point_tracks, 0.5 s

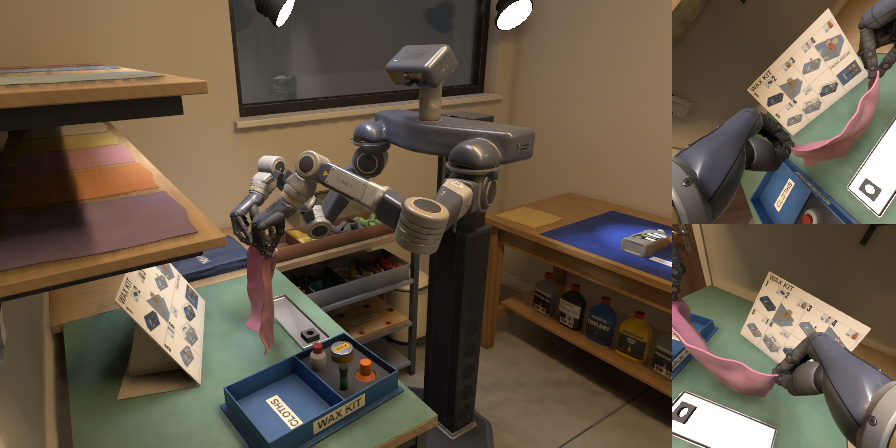R -250 47 1365, 16 99 2, -86 15 -48, 0, tips 15 42 125, 24 47 124, 5 48 126, -10 43 56, -22 42 51. L -160 66 1162, 3 94 35, 99 -7 12, 0, tips 16 -49 121, 23 -55 126, 6 -52 125, -10 -43 56, -22 -42 51. Base. Camera 1576, -3 -94 -35
0: (241.5, 198.3, 1.362)
1: (251.8, 238.7, 1.369)
2: (245.2, 239.8, 1.360)
3: (0.015, 0.042, 0.125)
4: (0.024, 0.047, 0.124)
5: (0.005, 0.048, 0.126)
6: (-0.010, 0.043, 0.056)
7: (-0.022, 0.042, 0.051)
10: (266.5, 203.4, 1.121)
11: (274.3, 249.5, 1.163)
12: (266.1, 250.1, 1.161)
13: (0.016, -0.049, 0.121)
14: (0.023, -0.055, 0.126)
15: (0.006, -0.052, 0.125)
16: (-0.010, -0.043, 0.056)
17: (-0.022, -0.042, 0.051)
base: (0.000, 0.000, 0.000)

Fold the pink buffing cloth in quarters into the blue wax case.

0: (232.3, 186.3, 1.331)
1: (244.9, 226.6, 1.356)
2: (238.7, 228.4, 1.344)
3: (0.018, 0.068, 0.113)
4: (0.019, 0.035, 0.119)
5: (0.005, 0.035, 0.118)
6: (-0.011, 0.042, 0.056)
7: (-0.021, 0.041, 0.051)
10: (269.8, 208.5, 1.124)
11: (277.5, 254.5, 1.165)
12: (269.5, 254.4, 1.167)
13: (0.018, -0.065, 0.114)
14: (0.021, -0.041, 0.120)
15: (0.005, -0.041, 0.118)
16: (-0.010, -0.044, 0.056)
